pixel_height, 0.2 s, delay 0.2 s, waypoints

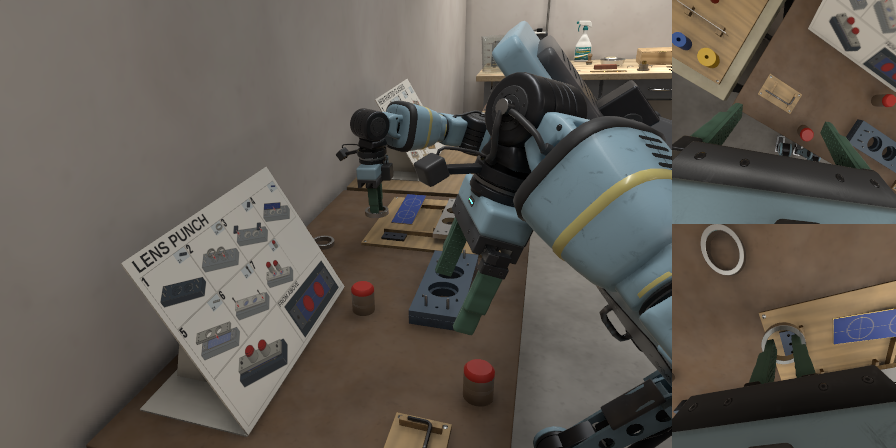R 66 477 1171, 4 100 0, 36 -1 93, 22. L 114 311 500, -34 94 2, 2 -1 100, 110. Base. Camera 556, -3 40 92, 100 7 0

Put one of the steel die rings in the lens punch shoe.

R391221079501499504502 L455290245500500500500 B500500500
